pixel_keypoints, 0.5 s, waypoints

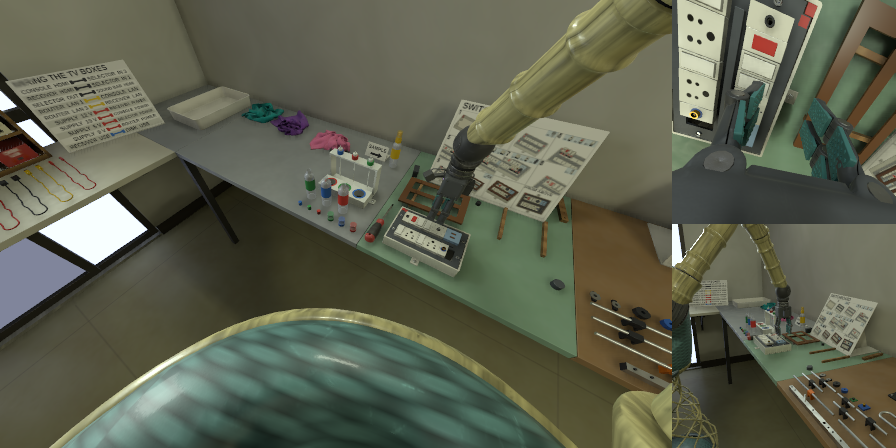R 326 -43 708, 0 64 77, 48 -67 56, 56. Base. Camera 602, 0 -63 -77

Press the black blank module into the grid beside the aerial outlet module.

R596378679583431662587413655 B500500500
